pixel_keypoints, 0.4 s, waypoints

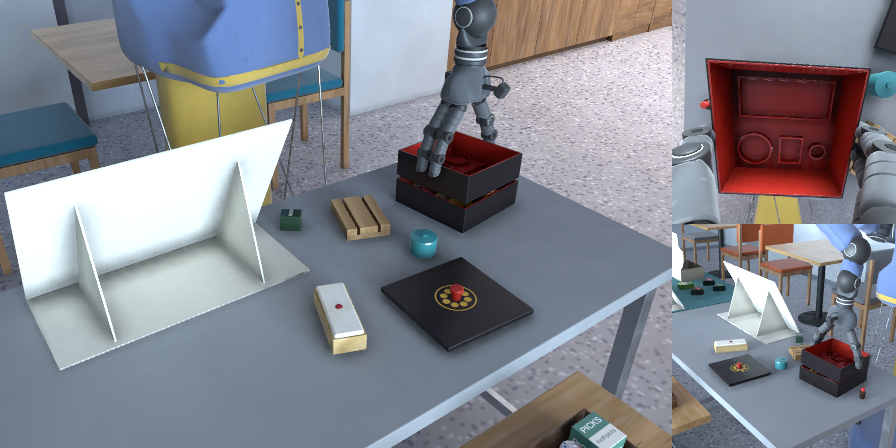R 244 -139 1282, -1 88 47, -74 31 -60, 152, tips 0 -96 174, 15 96 175, -15 96 174. Camera 653, 0 -85 -52

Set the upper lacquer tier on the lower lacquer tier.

R629312497648381500594419503t500527509i500478508m500475508
